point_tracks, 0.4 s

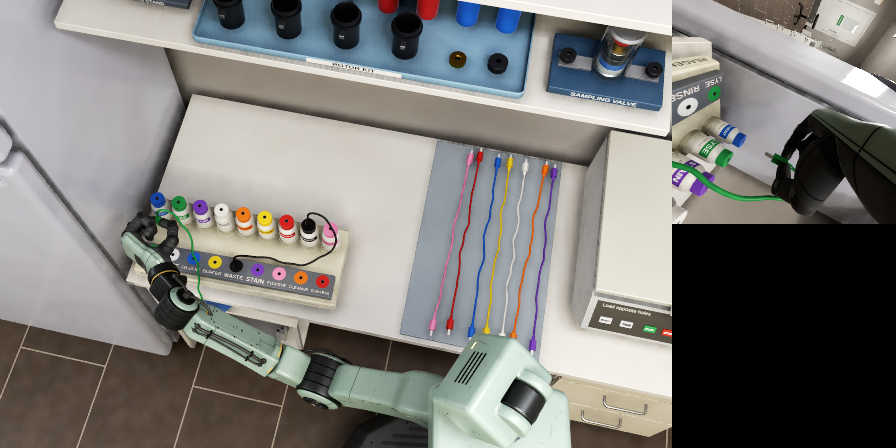R -393 -17 1707, 21 -77 60, -98 -18 10, 0, tips 23 43 128, 25 68 131, 8 54 76, -14 52 68. Base. Camera 2530, -2 -41 -91
0: (138.9, 258.3, 1.634)
1: (162.6, 216.0, 1.705)
2: (154.0, 214.4, 1.708)
3: (0.023, 0.043, 0.128)
4: (0.025, 0.068, 0.131)
5: (0.008, 0.054, 0.076)
6: (-0.014, 0.052, 0.068)
base: (0.000, 0.000, 0.000)

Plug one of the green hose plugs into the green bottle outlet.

0: (149.8, 227.6, 1.678)
1: (172.2, 187.6, 1.749)
2: (163.8, 186.1, 1.751)
3: (0.026, 0.069, 0.113)
4: (0.030, 0.042, 0.113)
5: (0.008, 0.054, 0.075)
